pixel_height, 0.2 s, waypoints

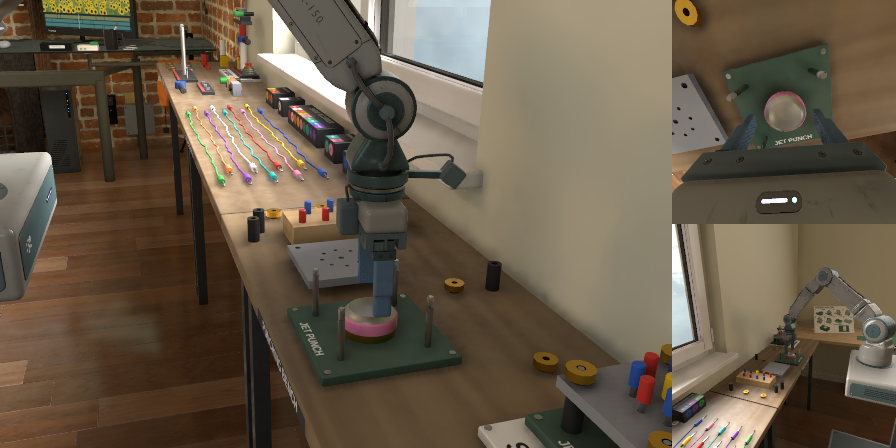R 52 360 735, 1 100 0, 15 0 -99, 82. Base. Camera 428, 1 35 94, 100 -2 0

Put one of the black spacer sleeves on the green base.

R389258101500498497500 B500500500
